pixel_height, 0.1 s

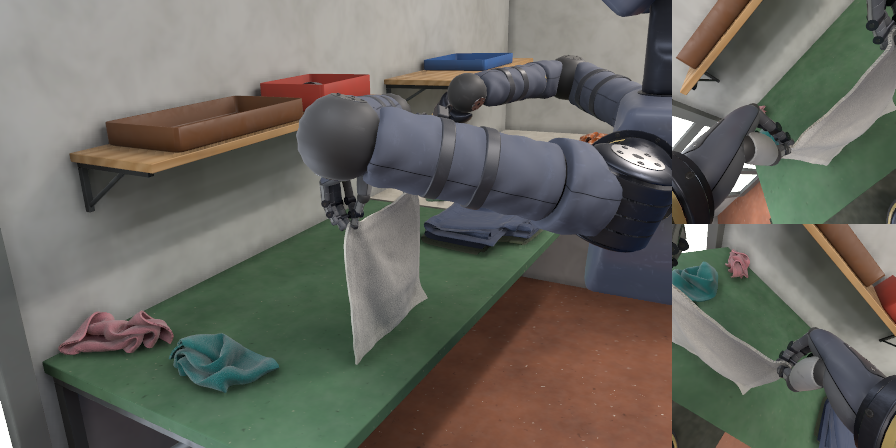R 139 359 1263, -1 100 0, -89 -1 45, 0, tips 15 47 121, 21 59 126, 4 55 124, -13 50 122, -28 52 109. L 12 359 1077, 0 100 0, 69 0 -72, 0, tips 12 -43 124, 22 -49 125, 9 -54 127, -13 -47 122, -28 -49 109. Base. Camera 647, -2 32 95, 100 5 0

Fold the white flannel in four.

R409196270500500499500t506534478i498472487m501489495r500500500l500500500 L350229269500500500500t509457473i496525486m496516491r500500500l500499500 B500500500
